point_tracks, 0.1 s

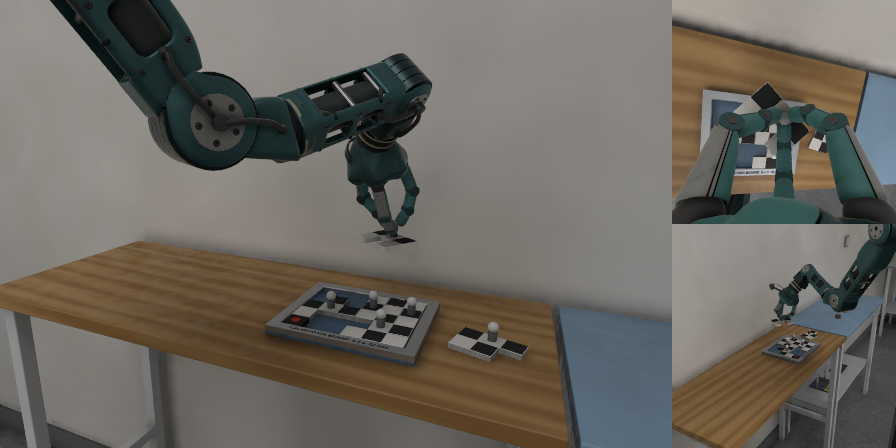R 94 -4 748, 28 81 52, 74 17 -65, 9, tips 0 -12 151, 12 7 151, -11 6 152. Camera 328, 1 -97 -24
0: (374.7, 157.6, 0.686)
1: (384.1, 219.5, 0.758)
2: (398.5, 222.3, 0.739)
3: (0.000, -0.012, 0.151)
4: (0.012, 0.007, 0.151)
5: (-0.011, 0.006, 0.152)

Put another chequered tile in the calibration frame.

0: (367.4, 165.7, 0.688)
1: (374.6, 226.9, 0.760)
2: (385.3, 228.5, 0.750)
3: (0.000, 0.002, 0.144)
4: (-0.007, -0.005, 0.139)
5: (0.009, -0.005, 0.138)
